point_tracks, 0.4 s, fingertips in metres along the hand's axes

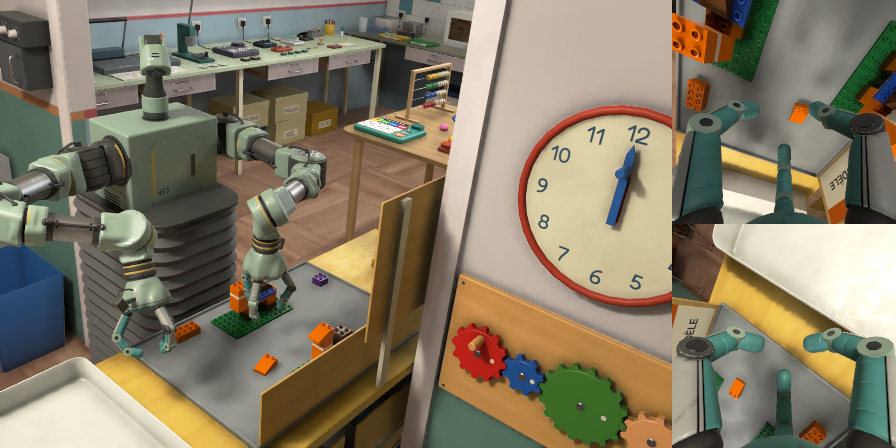R -350 252 1230, 19 98 3, -73 12 68, 47, tips 0 -32 132, 27 16 133, -27 15 132. L -163 182 1406, -10 88 46, 96 -3 27, 64, tips 0 40 147, 35 -20 146, -35 -20 146. Base. Camera 1723, 8 -90 -44
0: (143.5, 291.8, 1.226)
1: (165.1, 352.3, 1.208)
2: (146.8, 351.5, 1.253)
3 thumb: (0.000, -0.032, 0.132)
4 index: (0.027, 0.016, 0.133)
5 middle: (-0.027, 0.015, 0.132)
10: (264.4, 258.6, 1.350)
11: (280.4, 303.3, 1.417)
12: (242.8, 305.7, 1.394)
13 thumb: (0.000, 0.040, 0.147)
14 index: (0.035, -0.020, 0.146)
15 middle: (-0.035, -0.020, 0.146)
base: (0.000, 0.000, 0.000)

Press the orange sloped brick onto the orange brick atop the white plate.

0: (143.4, 291.9, 1.226)
1: (164.9, 352.4, 1.208)
2: (146.7, 351.6, 1.253)
3 thumb: (0.000, -0.031, 0.132)
10: (271.5, 295.8, 1.346)
11: (282.1, 332.9, 1.431)
12: (256.3, 350.1, 1.368)
15 middle: (-0.036, -0.020, 0.146)
